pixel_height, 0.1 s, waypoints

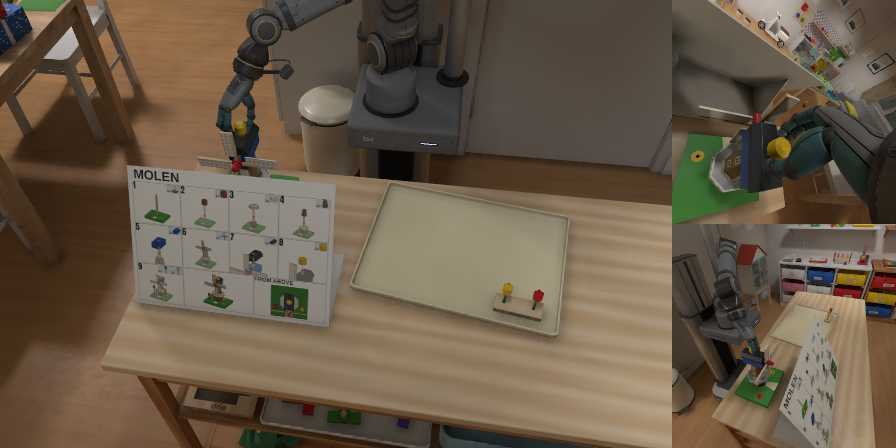R -243 819 1013, 1 100 1, -76 2 -65, 31, tips 13 17 104, 20 61 105, 6 61 105. Base. Camera 1055, -3 75 66, 100 5 0

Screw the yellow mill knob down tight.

R238125240499444501501t500500500i500500501m500500500 B500500500
